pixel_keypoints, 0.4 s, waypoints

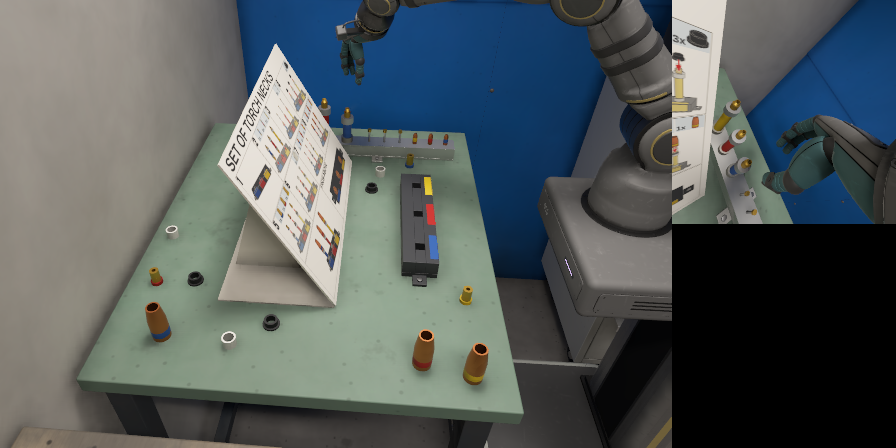R 37 -307 1045, 1 77 64, -34 -60 73, 37, tips 13 15 104, 20 64 105, 5 64 105. Base. Camera 627, 0 -77 -64

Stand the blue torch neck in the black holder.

R511220538514313534506294538t500498500i500502500m500501500 B500500500
